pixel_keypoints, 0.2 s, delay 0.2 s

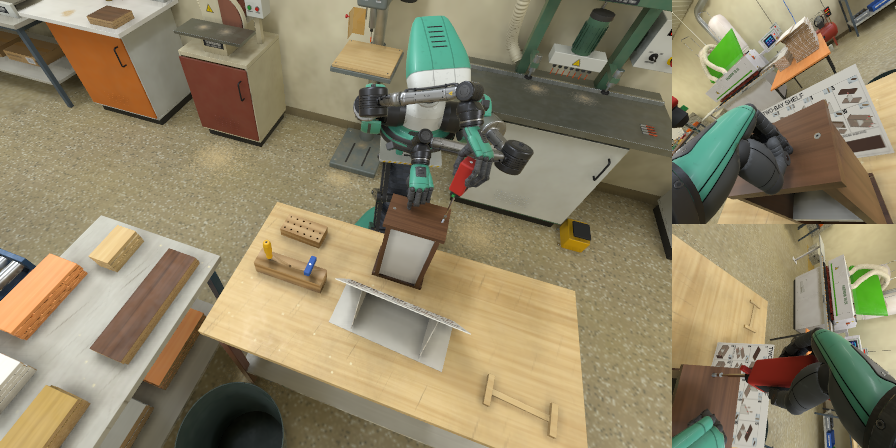R 358 -131 947, -33 76 57, 66 61 -43, 38, tips 15 20 124, 21 72 125, 4 74 125, -12 70 121, -27 70 109. L 246 -59 1129, -7 83 55, 5 -55 83, 0, tips 21 -44 80, 17 -48 125, 6 -43 74, -10 -40 66, -22 -39 60. Base. Camera 1209, 3 -60 -80

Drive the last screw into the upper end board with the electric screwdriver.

R650379506619429502631442509t500512498i500493499m500496499r500498500l500500500 L578432511571477513572481513t500500501i500503499m500500500r500500500l500501500 B500500500
